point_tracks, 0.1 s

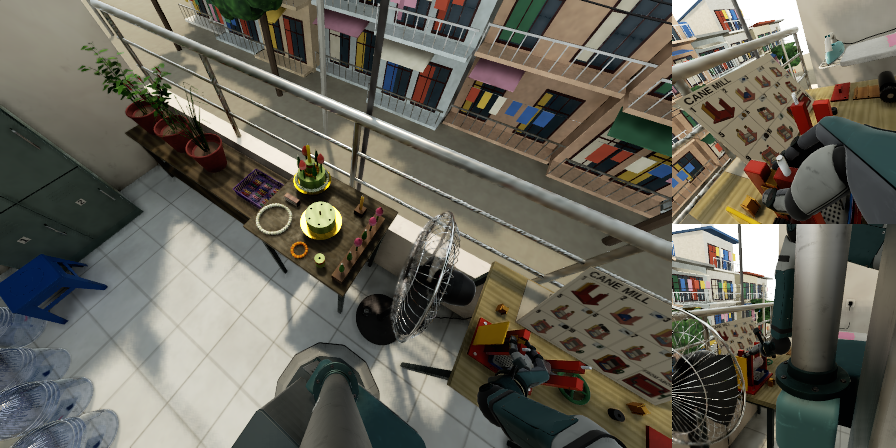R 530 344 655, 32 -45 83, 90 43 -11, 20, tips 15 28 124, 21 63 126, 4 64 125. Base. Head 125 61. Camera 895, 0 -49 -87
0: (536.8, 386.7, 0.555)
1: (512.7, 339.4, 0.657)
2: (526.5, 346.2, 0.652)
3: (0.015, 0.028, 0.124)
4: (0.021, 0.063, 0.126)
5: (0.004, 0.064, 0.125)
base: (0.000, 0.000, 0.000)
head: (2.182, 1.064)

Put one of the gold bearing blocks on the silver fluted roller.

0: (531.7, 385.7, 0.570)
1: (511.4, 340.8, 0.671)
2: (520.0, 345.0, 0.668)
3: (0.016, 0.038, 0.122)
4: (0.020, 0.056, 0.124)
5: (0.004, 0.060, 0.124)
head: (2.180, 1.064)
